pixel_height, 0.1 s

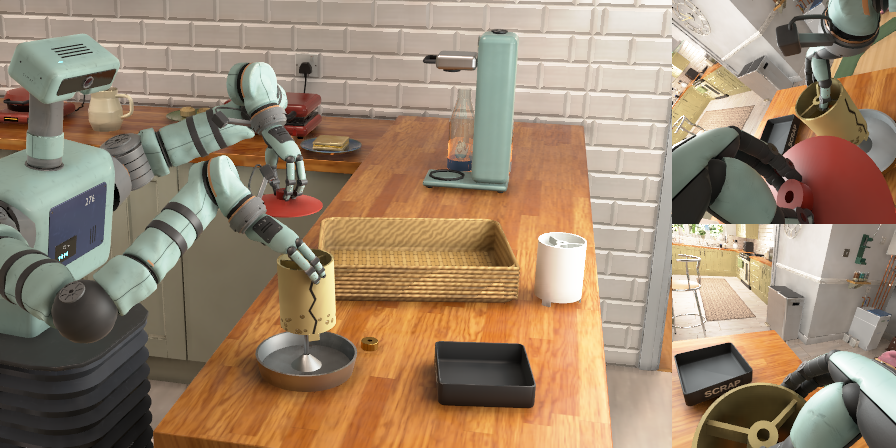R -39 553 1377, 52 80 30, 50 0 -87, 50, tips 12 6 104, 18 69 105, 3 69 105. L -87 482 1559, 0 100 0, -72 0 70, 20, tips 12 -20 105, 21 -51 106, 5 -53 105. Base. Camera 743, 0 33 94, 100 -1 0

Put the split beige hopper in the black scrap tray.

R308242232500500500485t502521497i500486498m500491498 L283191261500500500485t502484496i499509497m500506498 B500500500
